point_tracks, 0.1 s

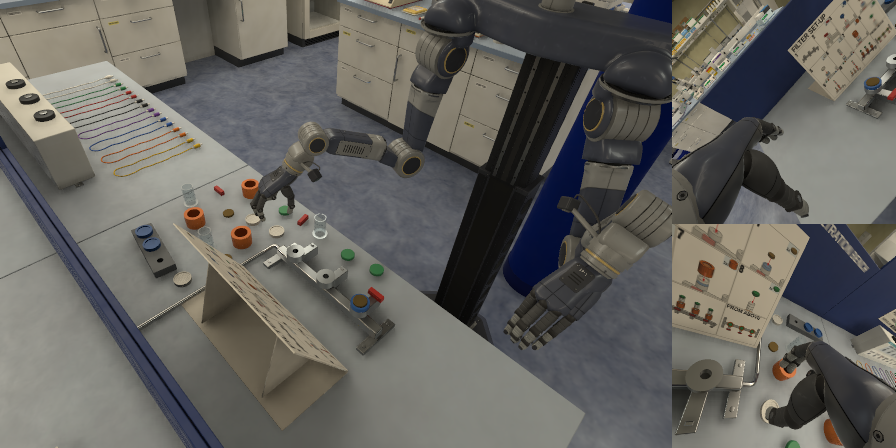R -167 -32 1141, -4 73 68, -94 21 -28, 62, tips 15 8 124, 23 85 125, 6 86 125, -10 40 66, -21 39 60. L 354 167 727, -4 73 68, 88 -30 38, 96, tips 15 12 123, 21 -106 124, 4 -106 125, -13 -107 122, -28 -104 102. Base. Camera 895, 4 -73 -68
0: (272.1, 176.7, 1.059)
1: (289.3, 208.6, 1.152)
2: (260.4, 214.6, 1.129)
3: (0.015, 0.008, 0.124)
4: (0.023, 0.085, 0.125)
5: (0.006, 0.086, 0.125)
6: (-0.010, 0.040, 0.066)
7: (-0.021, 0.039, 0.060)
10: (563.3, 273.9, 0.645)
11: (556.6, 305.2, 0.749)
12: (511.2, 330.6, 0.705)
13: (0.015, 0.012, 0.123)
14: (0.021, -0.106, 0.124)
15: (0.004, -0.106, 0.125)
16: (-0.013, -0.107, 0.122)
17: (-0.028, -0.104, 0.102)
base: (0.000, 0.000, 0.000)

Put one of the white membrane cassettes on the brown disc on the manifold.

0: (261.4, 168.1, 1.087)
1: (279.0, 200.5, 1.178)
2: (249.9, 204.5, 1.160)
4: (0.023, 0.086, 0.125)
6: (-0.010, 0.040, 0.065)
7: (-0.021, 0.040, 0.060)
10: (563.3, 273.9, 0.645)
11: (556.7, 305.2, 0.749)
12: (511.3, 330.6, 0.705)
